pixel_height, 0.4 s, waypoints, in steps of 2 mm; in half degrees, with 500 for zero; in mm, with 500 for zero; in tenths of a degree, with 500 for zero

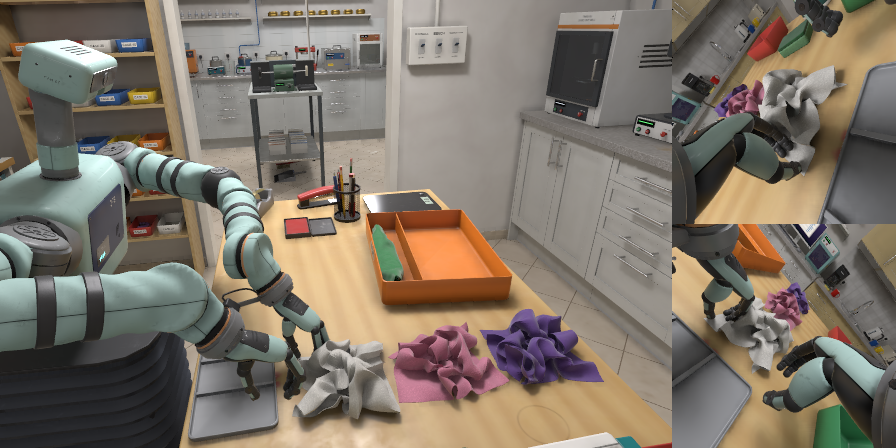R -104 462 461, 0 100 0, 98 0 19, 32, tips 13 17 105, 18 62 106, 3 61 105. L -69 526 605, -1 100 1, -95 -2 30, 16, tips 13 -25 105, 18 -54 105, 3 -54 105. Base. Camera 1448, -1 41 91, 100 3 0

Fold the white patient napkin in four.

R270389493500501500501t500500500i500500500m500500500 L304354461500500500486t500493500i500508500m500508500 B500500500
